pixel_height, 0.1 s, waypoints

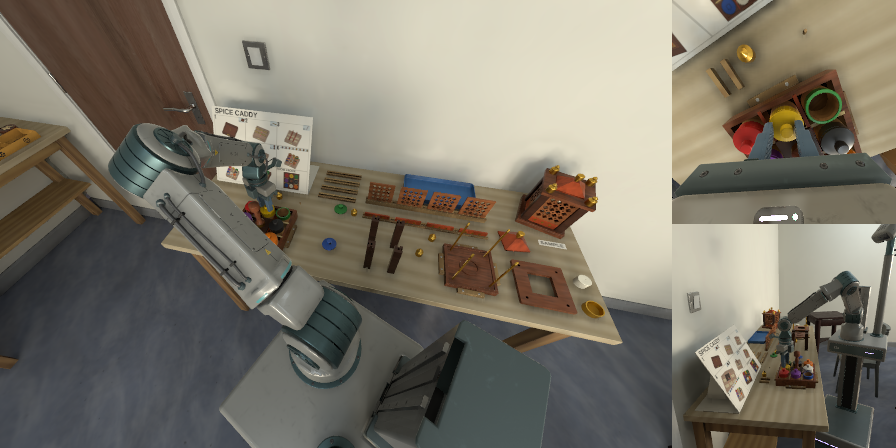R -257 666 607, -1 100 -1, 81 0 -58, 30. Base. Head -55 52. Camera 743, 0 79 62, 100 0 0

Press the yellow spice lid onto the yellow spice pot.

R265200099501500499501 B500500500 E503500
